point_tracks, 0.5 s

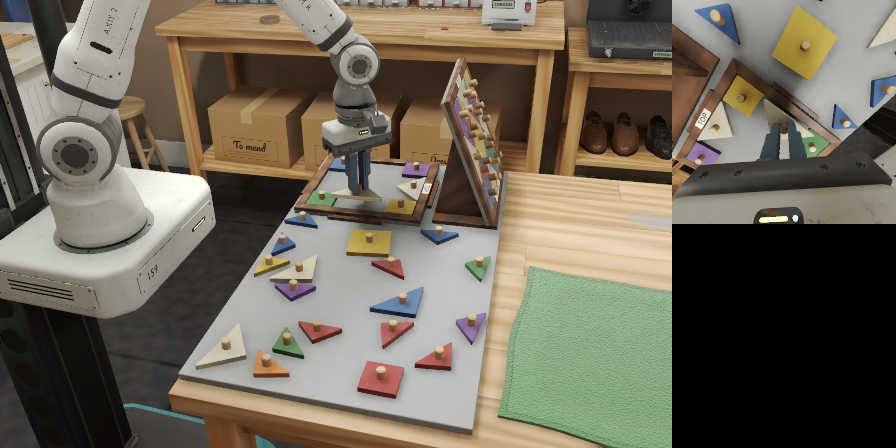R 40 -73 1144, 4 85 52, -89 27 -37, 11. Base. Camera 1504, -5 -85 -52
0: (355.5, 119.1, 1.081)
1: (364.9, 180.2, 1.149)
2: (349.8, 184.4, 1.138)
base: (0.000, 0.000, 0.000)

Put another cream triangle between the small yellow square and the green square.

0: (356.4, 125.6, 1.090)
1: (363.3, 186.5, 1.156)
2: (353.5, 189.3, 1.149)
